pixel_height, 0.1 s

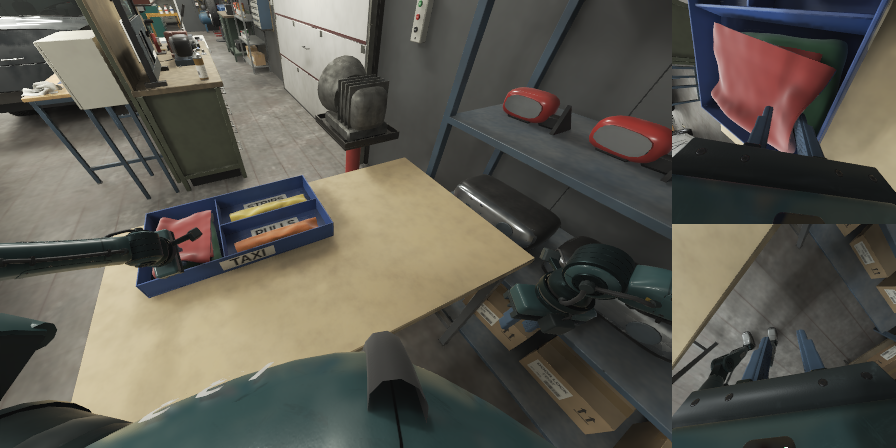R 372 497 207, 2 100 6, 99 -1 -13, 36. L -445 554 421, -25 82 52, 34 57 -74, 31. Base. Head 10 45. Camera 628, 0 71 71, 100 0 0

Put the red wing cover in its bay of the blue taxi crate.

L178255076500500500503 B500500500
